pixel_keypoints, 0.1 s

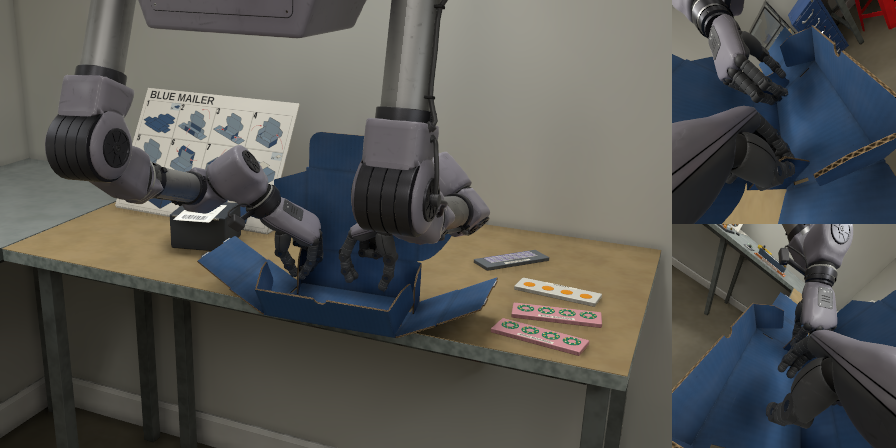R 53 93 1440, -7 94 35, -86 -23 45, 45, tips 15 17 125, 23 77 125, 5 77 125, -11 40 66, -27 38 59. L -66 84 1520, 0 81 59, -100 -5 6, 0, tips 15 -39 124, 21 -51 125, 5 -51 125, -12 -43 55, -28 -40 51. Base. Camera 1415, 1 -95 -32

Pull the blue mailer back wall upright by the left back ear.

R542456488546561492520548487t500506500i499493500m500493500r500500500l500500500 L461487500457569500468570500t504477490i499511495m500512493r500500500l500500501 B500500500
